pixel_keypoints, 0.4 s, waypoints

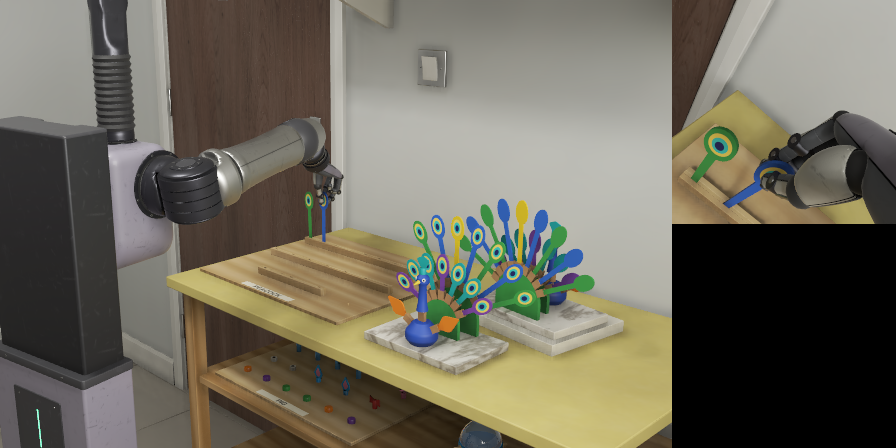R -30 -60 2157, -12 90 42, 73 -21 65, 0, tips 12 34 104, 21 43 106, 4 45 105, -9 34 54. Base. Camera 660, -1 -96 -27

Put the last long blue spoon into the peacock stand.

R495377479489450477496448477t506537475i493478488m500483489r500500497
